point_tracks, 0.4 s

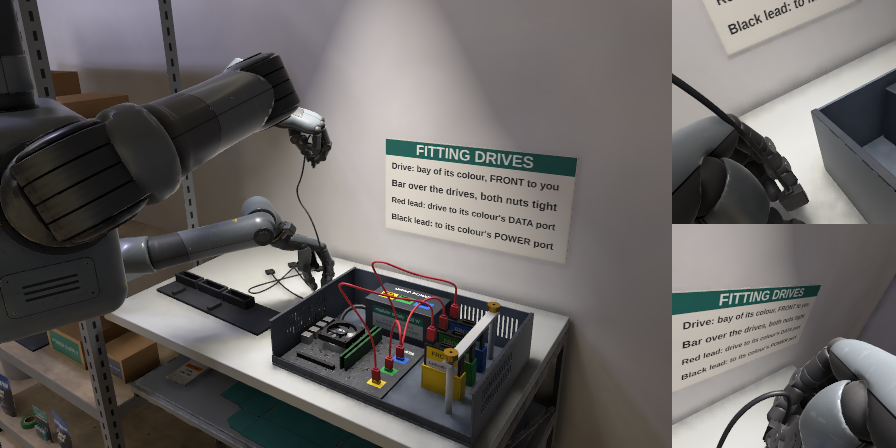R -49 -150 1194, 17 77 62, 98 -7 -18, 1, tips 17 38 123, 24 56 124, 6 56 124, -14 43 56. L -38 135 1305, 28 95 11, -67 28 -69, 26, tips 17 -25 124, 25 -68 125, 6 -68 124, -13 -40 67. Base. Camera 636, -3 -94 -34
0: (300.8, 104.1, 1.120)
1: (307.5, 154.4, 1.196)
2: (317.0, 153.5, 1.192)
3: (0.017, 0.038, 0.123)
4: (0.024, 0.056, 0.124)
5: (0.006, 0.056, 0.124)
6: (-0.014, 0.043, 0.056)
10: (304.7, 231.8, 1.291)
11: (312.2, 283.3, 1.289)
12: (325.6, 276.5, 1.321)
13: (0.017, -0.025, 0.124)
14: (0.025, -0.068, 0.125)
15: (0.006, -0.068, 0.124)
16: (-0.013, -0.040, 0.067)
base: (0.000, 0.000, 0.000)

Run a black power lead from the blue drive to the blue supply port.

0: (300.7, 104.1, 1.120)
1: (307.7, 154.3, 1.196)
2: (316.7, 153.5, 1.192)
3: (0.025, 0.080, 0.097)
4: (0.022, 0.027, 0.108)
5: (0.006, 0.033, 0.110)
6: (-0.013, 0.043, 0.056)
10: (308.3, 231.5, 1.296)
11: (316.7, 282.7, 1.292)
12: (330.1, 275.8, 1.323)
14: (0.025, -0.067, 0.124)
